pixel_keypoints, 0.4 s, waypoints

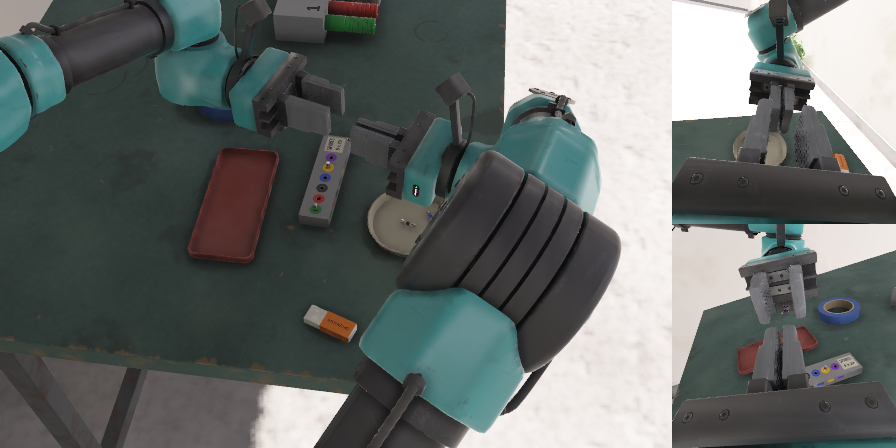R 32 -100 905, -89 -34 29, 45 -70 55, 4. L -11 -133 898, 89 33 -31, -45 71 -54, 26. Camera 804, -3 -62 -78

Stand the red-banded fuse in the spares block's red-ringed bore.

R622420500523378501530363499 L410299504492354508505327500
